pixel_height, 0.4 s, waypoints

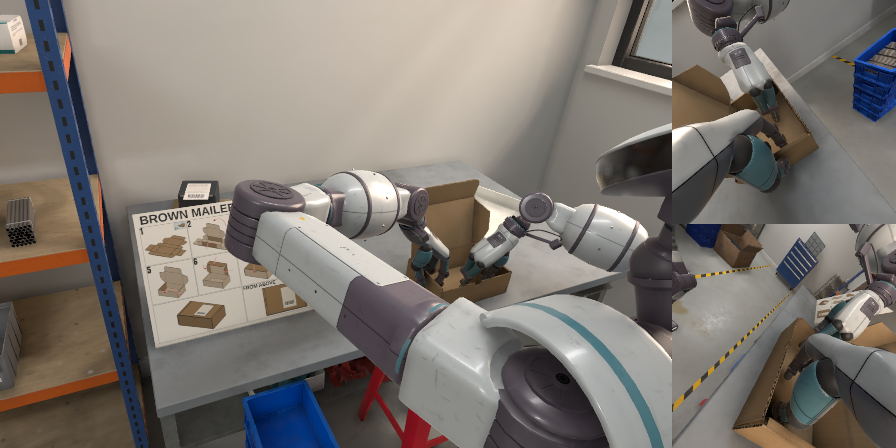R 433 772 1048, -8 98 19, -91 1 -41, 24, tips 21 33 153, 21 100 157, 8 54 93. L 263 746 993, -19 98 -8, -89 -20 -40, 0, tips 26 -64 145, 35 -102 156, 4 -53 79. Base. Camera 800, 3 51 86, 100 -6 0

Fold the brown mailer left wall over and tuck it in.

R479267076495515499490t501501500i502483498m500500500 L419282052499500500500t504477484i500515499m500501500 B500500500
